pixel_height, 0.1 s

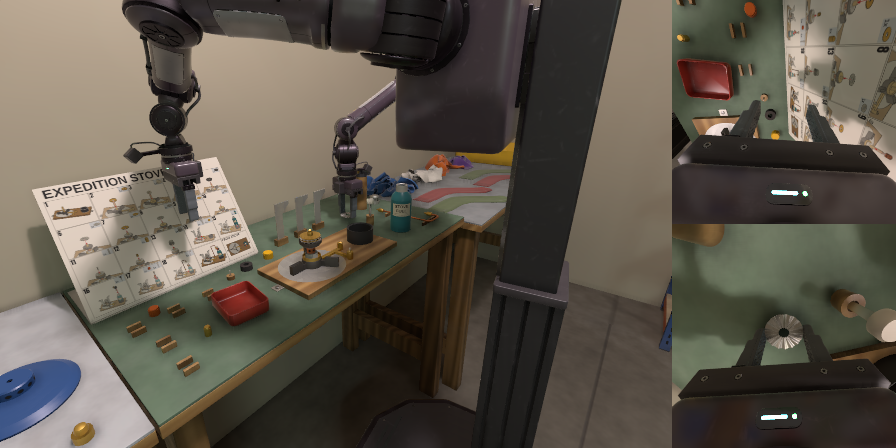R 27 401 1137, 0 100 0, 60 0 -80, 50. L -355 253 759, 0 100 0, -64 0 76, 62. Base. Camera 434, -1 36 93, 100 4 0

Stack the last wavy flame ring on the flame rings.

R343208060500495500490 L187211181500500500500 B500500500
